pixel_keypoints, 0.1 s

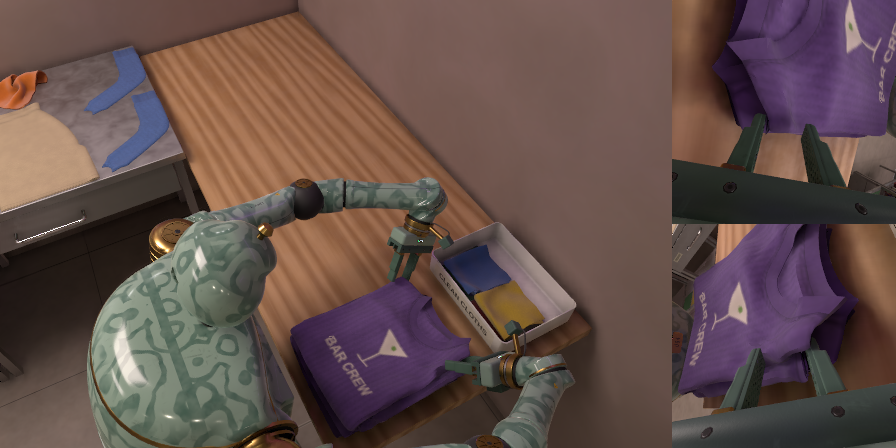R 266 303 1178, -65 7 75, 75 -5 66, 42. L 155 127 1321, -29 91 30, -78 -4 -62, 38. Base. Camera 1984, -3 -64 -77

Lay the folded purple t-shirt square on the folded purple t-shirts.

R672720492615714495632703494 L577505500553571503570569502 B500500500
